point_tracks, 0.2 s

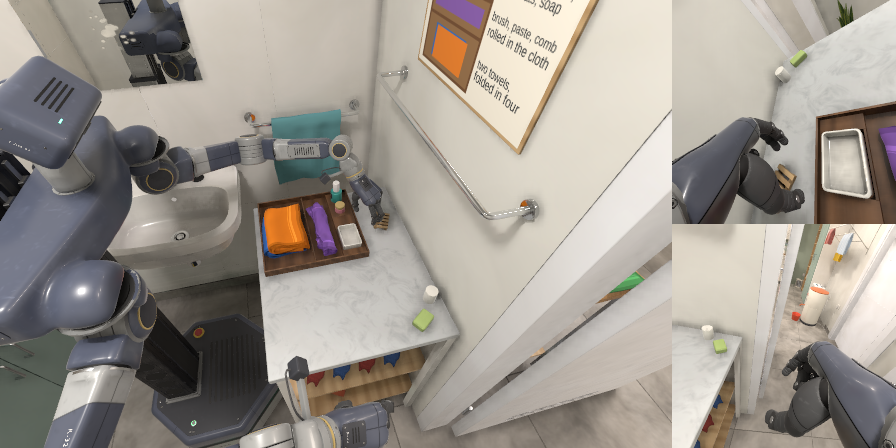R 56 334 585, 14 29 95, 99 -8 -12, 34, tips 15 13 125, 15 80 125, 6 43 74, -10 40 66, -21 39 60. L 98 -32 1053, 6 63 77, -71 -52 48, 64, tips 15 -9 124, 23 -88 125, 6 -87 125, -10 -40 66, -21 -39 59. Base. Camera 850, -1 -67 -74
0: (361.5, 424.1, 0.472)
1: (350.9, 404.2, 0.588)
2: (380.0, 404.0, 0.582)
3: (0.015, 0.013, 0.125)
4: (0.015, 0.080, 0.125)
5: (0.006, 0.043, 0.074)
6: (-0.010, 0.040, 0.066)
7: (-0.021, 0.039, 0.060)
10: (365.0, 187.4, 0.960)
11: (355.1, 207.1, 1.073)
12: (374.2, 219.8, 1.033)
13: (0.015, -0.009, 0.124)
14: (0.023, -0.088, 0.125)
15: (0.006, -0.087, 0.125)
16: (-0.010, -0.040, 0.066)
17: (-0.021, -0.039, 0.059)
base: (0.000, 0.000, 0.000)

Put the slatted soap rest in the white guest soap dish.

0: (361.8, 424.0, 0.472)
1: (351.0, 404.2, 0.588)
2: (380.1, 404.0, 0.582)
5: (0.006, 0.043, 0.075)
10: (369.3, 185.9, 0.966)
11: (357.9, 205.7, 1.079)
12: (379.6, 216.6, 1.044)
13: (0.015, -0.006, 0.124)
14: (0.023, -0.087, 0.125)
15: (0.006, -0.087, 0.126)
17: (-0.020, -0.039, 0.059)
